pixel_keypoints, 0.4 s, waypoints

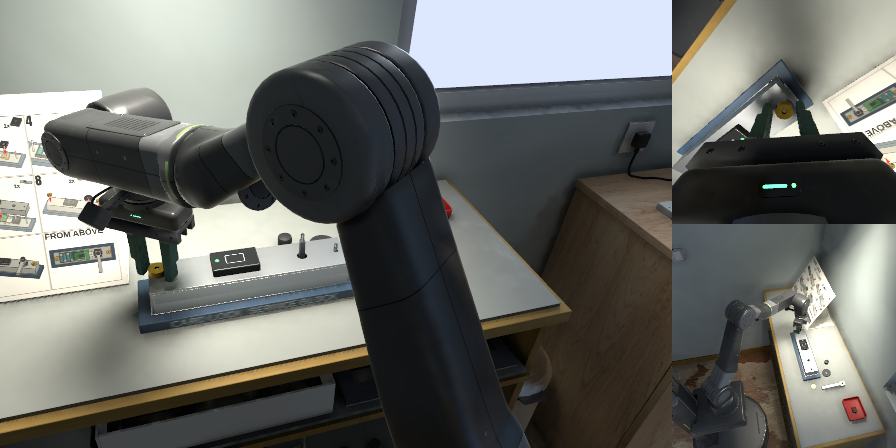R -258 63 746, -7 81 58, -96 -21 17, 34. Base. Camera 587, 7 -81 -58

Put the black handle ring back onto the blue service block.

R309459500339554525303574474 B500500500
